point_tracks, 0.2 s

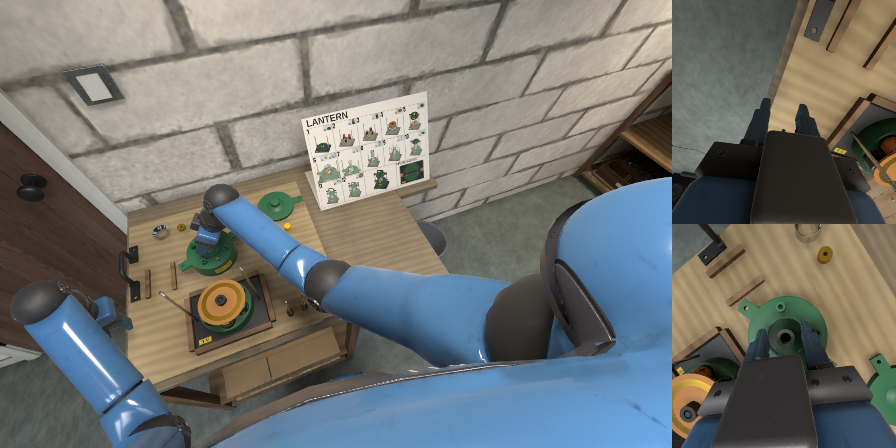R -366 51 826, -50 46 73, 6 -83 56, 47. L -522 249 704, -6 51 86, 86 -41 31, 38. Base. Camera 815, 0 -56 -83
0: (212.1, 221.1, 0.738)
1: (200.1, 251.8, 0.807)
2: (207.4, 231.1, 0.845)
10: (81.6, 315.6, 0.601)
11: (128.5, 321.3, 0.713)
12: (102.1, 334.0, 0.695)
base: (0.000, 0.000, 0.000)

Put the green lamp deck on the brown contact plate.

0: (213.3, 223.1, 0.746)
1: (201.3, 253.3, 0.815)
2: (208.5, 232.8, 0.853)
10: (81.6, 315.5, 0.601)
11: (128.6, 321.3, 0.713)
12: (102.1, 334.0, 0.695)
